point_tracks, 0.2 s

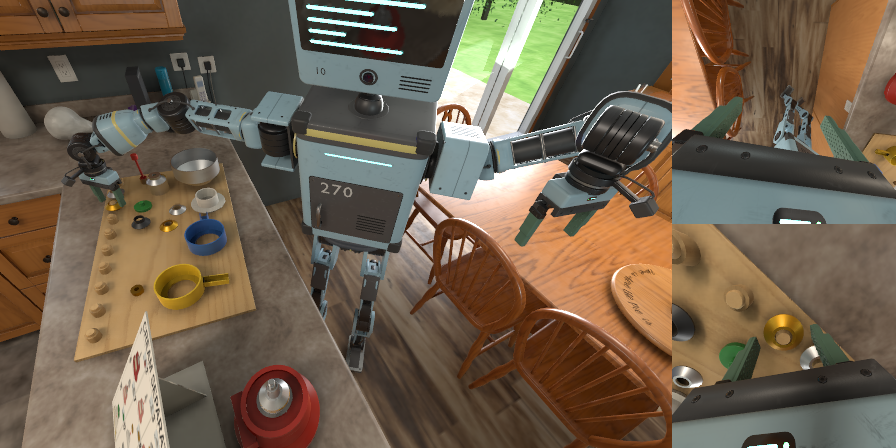R -788 -83 1103, -7 73 68, -97 -21 13, 71. L 411 19 610, -6 72 69, -96 15 -24, 110. Base. Camera 797, 6 -72 -69
0: (95.4, 170.7, 1.022)
1: (122.2, 202.1, 1.098)
2: (99.5, 196.9, 1.109)
10: (583.8, 182.5, 0.527)
11: (519.1, 238.1, 0.594)
12: (572.6, 227.6, 0.625)
base: (0.000, 0.000, 0.000)

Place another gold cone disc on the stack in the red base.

0: (96.9, 173.5, 1.029)
1: (123.5, 204.4, 1.105)
2: (100.9, 199.3, 1.117)
10: (583.8, 182.7, 0.527)
11: (519.1, 238.3, 0.594)
12: (572.6, 227.8, 0.625)
